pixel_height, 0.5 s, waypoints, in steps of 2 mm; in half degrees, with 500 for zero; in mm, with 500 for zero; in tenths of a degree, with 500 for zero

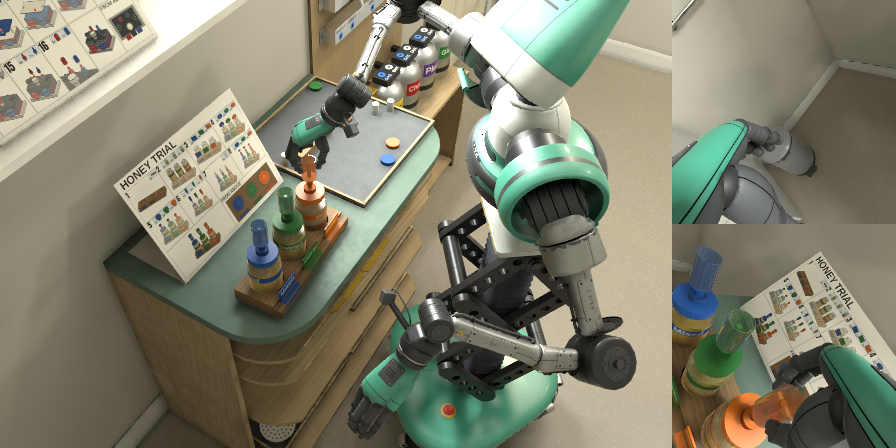R -71 1053 1130, -2 100 -1, -99 -2 -12, 27, tips 15 25 124, 25 67 125, 6 67 125, -10 43 56, -22 41 51. L 71 1113 550, 1 100 -1, 79 0 61, 96, tips 15 12 123, 21 -106 124, 4 -106 125, -12 -107 122, -28 -104 102. Base. Camera 2083, 0 74 67, 100 1 0

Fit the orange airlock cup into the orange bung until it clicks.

R308170505500500500483t506548475i496474490m499475488r500500500l500500500 L377403485 B500500500
